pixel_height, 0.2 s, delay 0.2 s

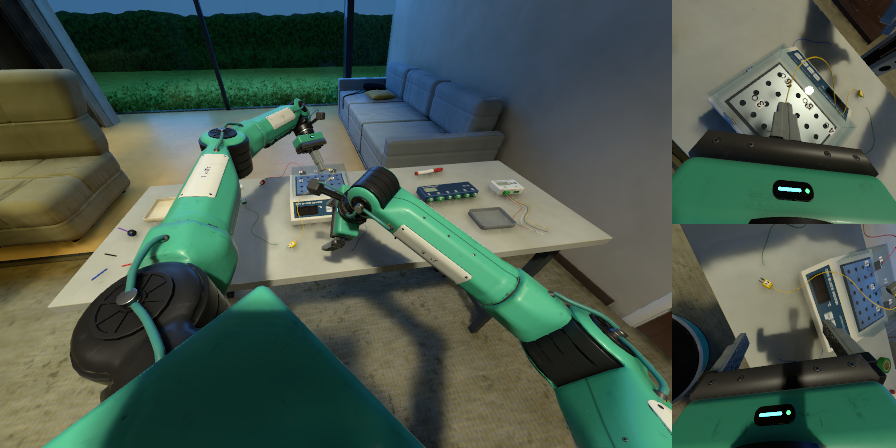R -18 390 424, -40 79 46, 8 -47 88, 110. L -52 394 736, 44 73 -53, -67 -13 -73, 0. Camera 513, 0 67 74, 100 0 0

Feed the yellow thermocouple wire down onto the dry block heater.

R328224123500500500500 L321167119500500500500
